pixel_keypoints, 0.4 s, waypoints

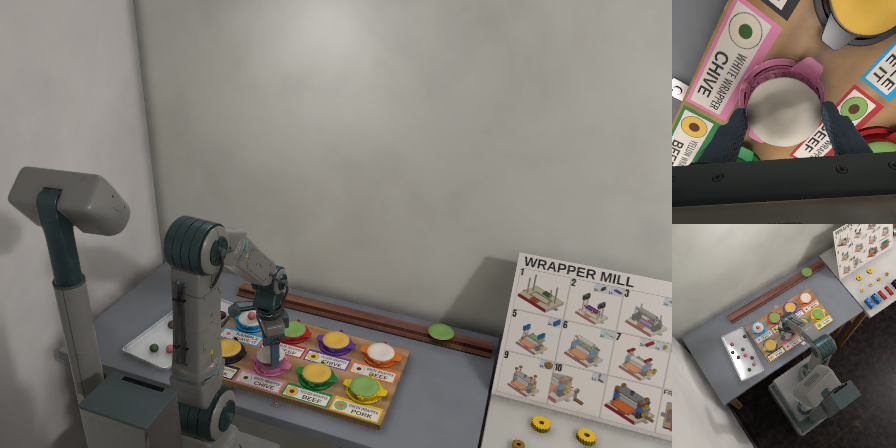R -167 327 1544, -3 88 47, -34 -45 83, 71. Base. Camera 1071, 3 -89 -46

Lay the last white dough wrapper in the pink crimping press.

R433639504439711505431681501 B500500500
